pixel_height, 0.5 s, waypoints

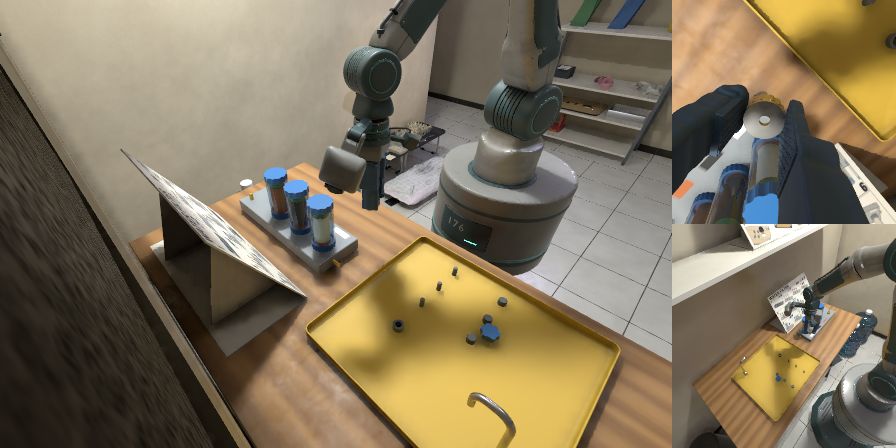R 55 400 551, 1 100 -9, -35 -8 -93, 29. Base. Camera 569, -3 64 77, 100 4 0

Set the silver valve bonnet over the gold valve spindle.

R301163193502482501472
